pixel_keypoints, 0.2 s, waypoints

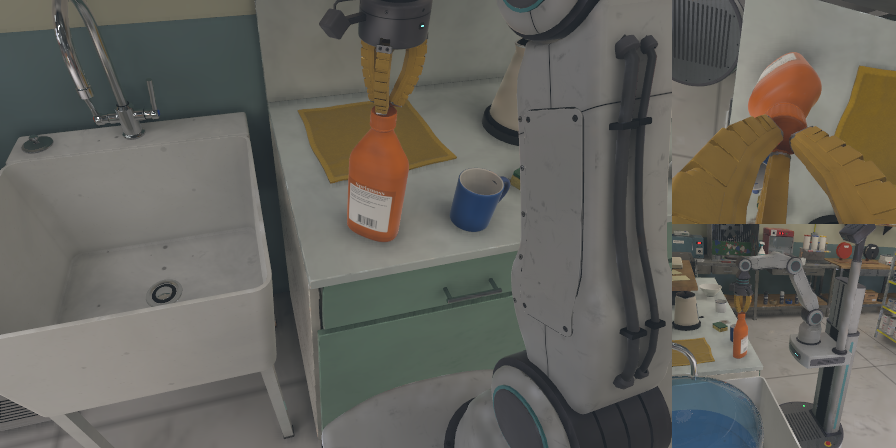R 71 -175 605, -1 70 72, -66 -54 52, 10. Camera 1452, 1 -70 -71

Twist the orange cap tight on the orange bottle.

R557198509554330509542320506
